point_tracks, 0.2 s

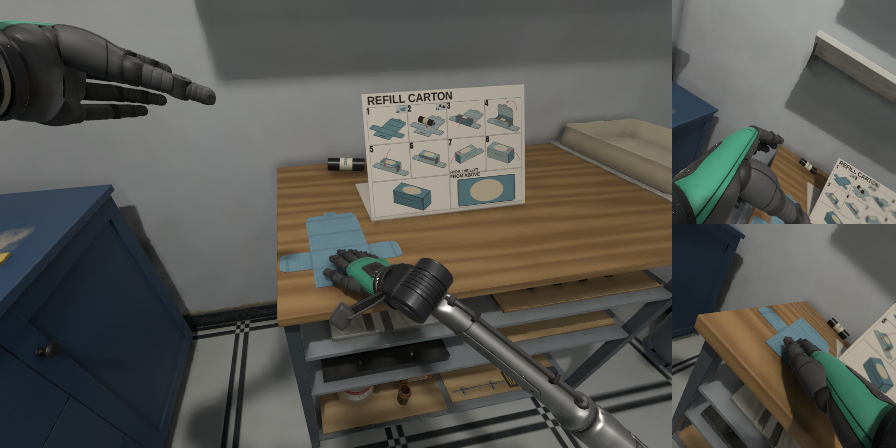R 42 150 551, -4 69 72, -41 -67 62, 31, tips 56 104 74, 27 143 96, 4 155 100, -17 145 97, -39 121 87. L -164 -146 292, 67 -10 74, 69 46 -56, 96, tips 15 12 123, 21 -106 124, 4 -106 125, -13 -107 122, -28 -104 102. Base. Camera 426, -2 -79 -61
0: (363.5, 263.9, 0.464)
1: (362.5, 310.7, 0.535)
2: (350.6, 289.1, 0.567)
3: (0.056, 0.104, 0.074)
4: (0.027, 0.143, 0.096)
5: (0.004, 0.155, 0.100)
6: (-0.017, 0.145, 0.097)
7: (-0.039, 0.121, 0.087)
10: (-2.2, 37.8, 0.203)
11: (200.5, 93.9, 0.259)
12: (158.5, 73.6, 0.324)
13: (0.015, 0.012, 0.123)
14: (0.021, -0.106, 0.124)
15: (0.004, -0.106, 0.125)
16: (-0.013, -0.107, 0.122)
17: (-0.028, -0.104, 0.102)
base: (0.000, 0.000, 0.000)

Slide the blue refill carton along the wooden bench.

0: (373.9, 273.4, 0.450)
1: (372.0, 320.7, 0.520)
2: (359.3, 298.8, 0.551)
3: (0.056, 0.104, 0.075)
4: (0.027, 0.143, 0.097)
5: (0.004, 0.151, 0.104)
6: (-0.017, 0.145, 0.098)
7: (-0.040, 0.123, 0.085)
10: (-1.9, 37.9, 0.204)
11: (200.5, 94.1, 0.260)
12: (158.5, 73.7, 0.325)
